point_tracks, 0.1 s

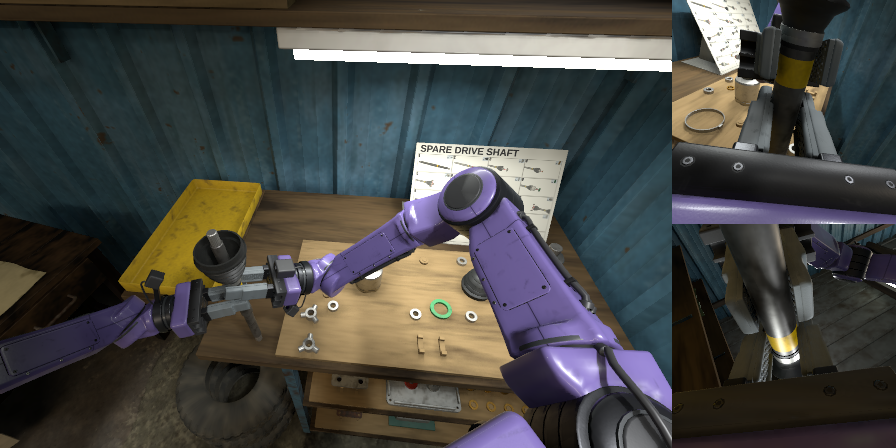R -196 113 559, -90 1 -44, 34 66 -67, 27. L -185 144 595, 97 -18 17, 25 69 -68, 25. Base. Head -23 45. Camera 713, 0 -71 -71
0: (291.6, 277.9, 0.612)
1: (228.5, 273.9, 0.574)
2: (231.1, 294.3, 0.543)
10: (177.5, 309.4, 0.574)
11: (242.0, 305.6, 0.580)
12: (241.2, 286.4, 0.610)
base: (0.000, 0.000, 0.000)
head: (-0.409, 0.785)

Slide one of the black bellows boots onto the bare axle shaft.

0: (291.9, 276.1, 0.610)
1: (228.8, 274.3, 0.572)
2: (230.9, 291.0, 0.545)
10: (177.7, 308.9, 0.576)
11: (241.8, 302.9, 0.585)
12: (241.3, 288.1, 0.609)
head: (-0.407, 0.785)
